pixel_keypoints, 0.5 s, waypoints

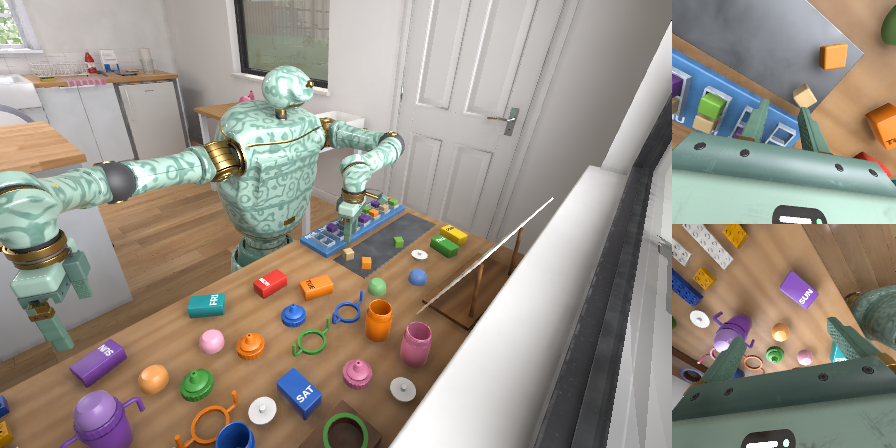R -439 153 546, -3 86 51, -35 -49 80, 110. L 44 31 1002, -4 85 52, -39 47 -80, 40. Base. Camera 1411, 4 -86 -51

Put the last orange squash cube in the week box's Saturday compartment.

R209549500227680500250597500 L533486443529548443530530449 B500500500
